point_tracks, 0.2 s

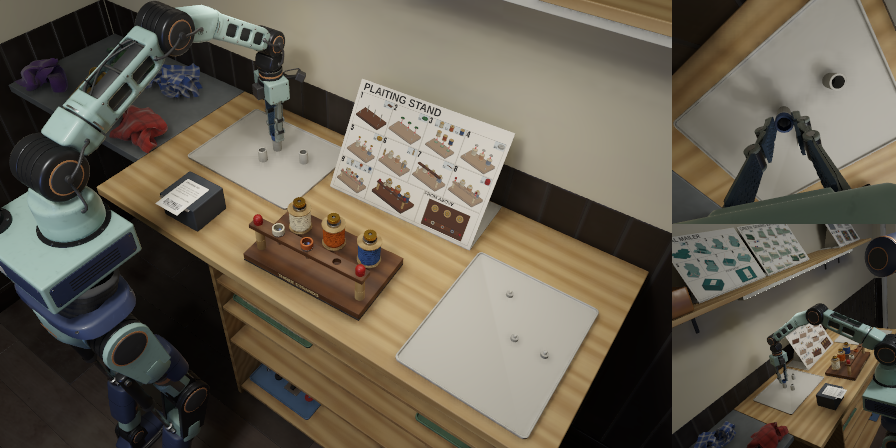R -172 -266 1736, 0 71 70, 52 60 -61, 28. Base. Camera 1103, -1 -71 -71
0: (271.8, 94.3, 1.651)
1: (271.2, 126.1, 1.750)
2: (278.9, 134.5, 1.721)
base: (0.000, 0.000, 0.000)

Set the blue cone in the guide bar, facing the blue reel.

0: (271.6, 92.2, 1.647)
1: (271.4, 124.6, 1.744)
2: (278.3, 132.2, 1.718)
